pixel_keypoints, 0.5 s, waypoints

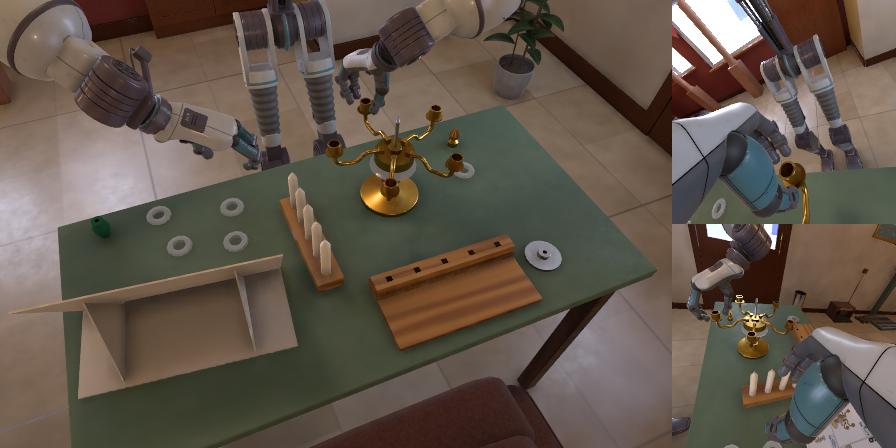R -209 -133 968, 7 33 94, 98 14 -13, 64, tips 22 16 153, 33 100 155, 9 100 154. L 65 -288 1170, 0 61 79, 72 55 -43, 44, tips 21 -26 153, 33 -90 154, 9 -90 155. Base. Camera 941, 0 -62 -79

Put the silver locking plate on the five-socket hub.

R372348500370392500414400500t500500500i500500500 L531200444538282450519266448t500500500i500499500m500500499 B500500500
